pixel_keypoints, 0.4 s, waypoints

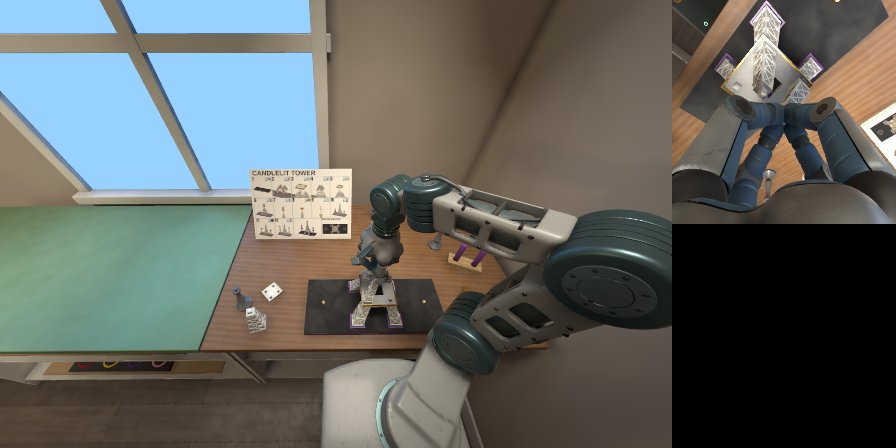R 111 120 634, -1 67 74, -1 -74 67, 0, tips 0 -9 156, 8 0 157, 0 10 157, -10 0 157. Base. Head 0 45. Camera 754, 0 -71 -71

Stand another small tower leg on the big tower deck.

R545525506538567505537558505t500531476i453500450m500453450r547500452 B500500500
